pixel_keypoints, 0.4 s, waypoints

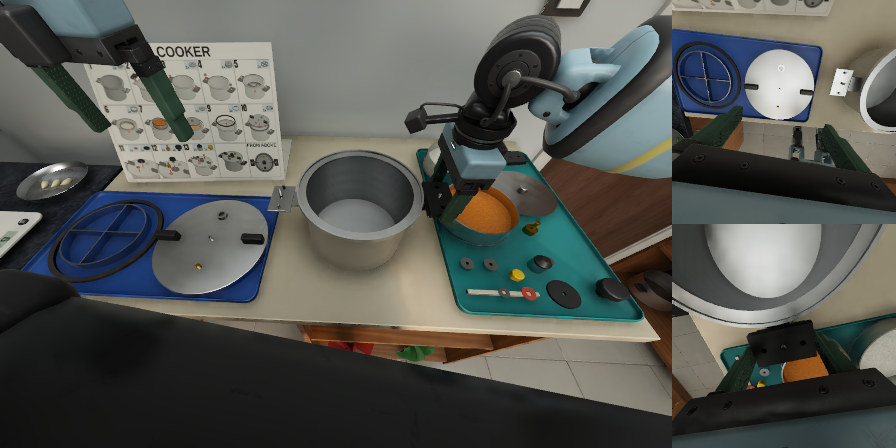R 193 -50 410, 0 59 81, 4 -81 59, 79. L -247 -124 281, 0 60 80, 98 14 -11, 110. Base. Camera 422, 0 -60 -80

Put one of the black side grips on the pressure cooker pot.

R635375515609490520598436504 L201147501
